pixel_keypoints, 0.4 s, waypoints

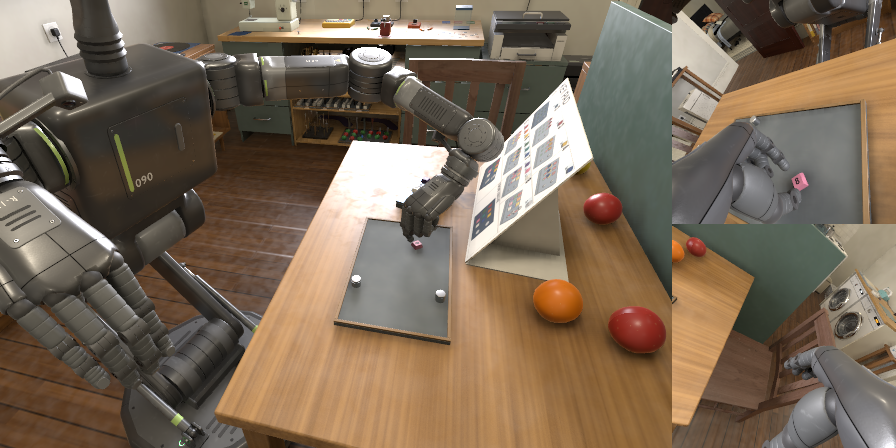R -198 88 349, 4 80 60, 87 27 -42, 96, tips 15 -12 123, 21 106 124, 4 106 125, -13 107 122, -28 104 102. L 175 21 827, 3 80 60, 92 -26 30, 13, tips 15 -27 124, 15 -66 125, 6 -44 74, -10 -40 66, -22 -39 60. Camera 560, -4 -80 -60

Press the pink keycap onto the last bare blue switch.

R214482499239612500321687499 L586448511586518509576522511t500499500i500501500m500500499r500500500l500499499
